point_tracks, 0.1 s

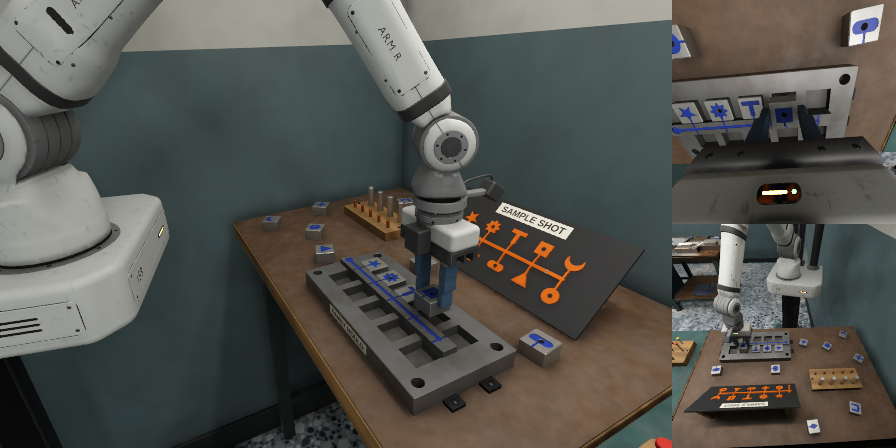R 145 99 576, 4 91 40, 44 34 -83, 39. Base. Camera 400, -4 -92 -40
0: (437.5, 215.4, 0.527)
1: (420.0, 280.3, 0.600)
2: (446.0, 299.7, 0.551)
base: (0.000, 0.000, 0.000)

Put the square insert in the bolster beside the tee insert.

0: (438.2, 217.6, 0.528)
1: (422.6, 283.5, 0.597)
2: (444.4, 299.9, 0.556)
base: (0.000, 0.000, 0.001)
